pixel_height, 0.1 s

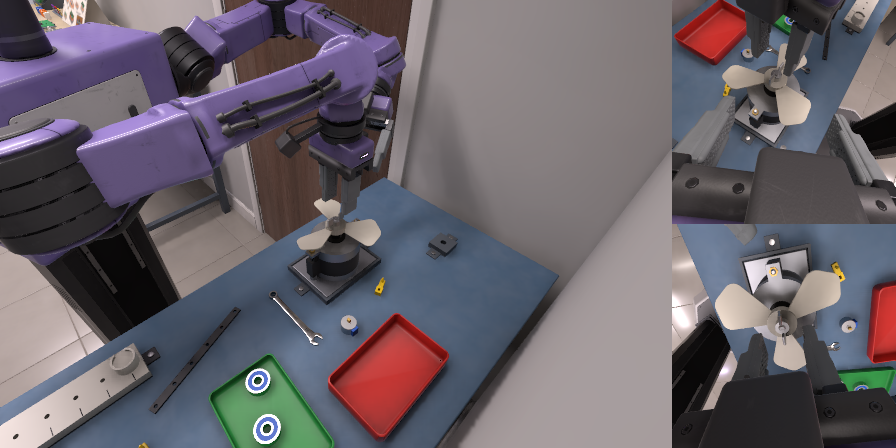R 10 367 459, 0 100 1, 69 0 -72, 38. L 31 346 557, -30 60 -74, -93 0 38, 94. Base. Camera 544, 1 68 73, 100 -1 0

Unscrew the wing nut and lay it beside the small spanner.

R336201171500499500500 L351160184500500500460 B500500500
